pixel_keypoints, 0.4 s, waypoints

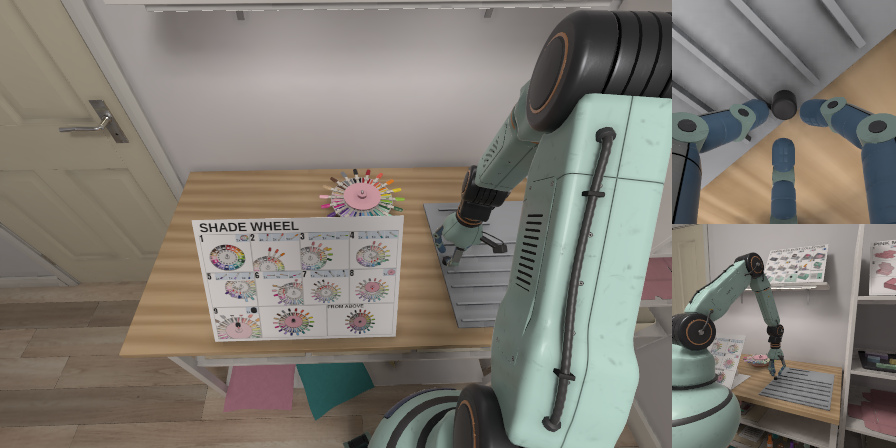R 301 78 820, 2 61 79, -96 24 -16, 27, tips 0 -21 147, 18 11 147, -19 10 147. Base. Camera 741, 0 -63 -78

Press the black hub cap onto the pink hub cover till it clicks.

R624509528619547523601553523i500500500m500500500 B500500500
